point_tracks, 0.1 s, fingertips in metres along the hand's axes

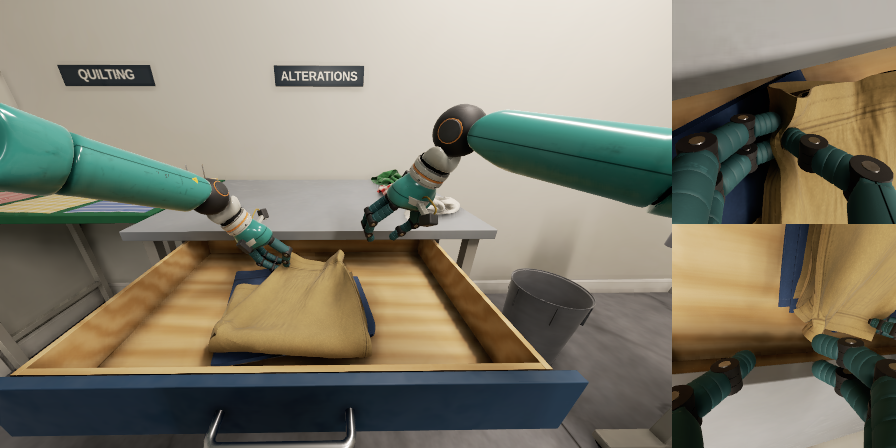R 101 20 485, -34 67 66, -93 -11 -36, 44, tips 0 -31 146, 12 30 147, -12 30 147. L -132 101 569, 50 66 56, 85 -24 -47, 0, tips 0 6 141, 12 -11 145, -12 -9 144. Base. Head 0 23. Camera 1001, 0 -92 -39
0: (413.6, 189.8, 0.406)
1: (394.0, 233.5, 0.497)
2: (368.9, 230.6, 0.474)
3 thumb: (0.000, -0.031, 0.146)
4 index: (0.012, 0.030, 0.147)
5 middle: (-0.012, 0.030, 0.147)
10: (249.6, 232.9, 0.502)
11: (286.2, 262.3, 0.565)
12: (280.4, 263.5, 0.574)
13 thumb: (0.000, 0.006, 0.141)
14 index: (0.012, -0.011, 0.145)
15 middle: (-0.012, -0.009, 0.144)
base: (0.000, 0.000, 0.000)
head: (0.000, 0.400)

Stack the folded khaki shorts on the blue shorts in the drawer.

0: (413.6, 189.6, 0.406)
1: (394.0, 233.4, 0.497)
2: (368.9, 230.4, 0.474)
10: (243.5, 232.3, 0.500)
11: (281.6, 261.0, 0.563)
12: (275.9, 262.5, 0.572)
13 thumb: (0.000, -0.011, 0.132)
14 index: (0.012, 0.006, 0.137)
15 middle: (-0.012, 0.006, 0.137)
head: (-0.002, 0.400)
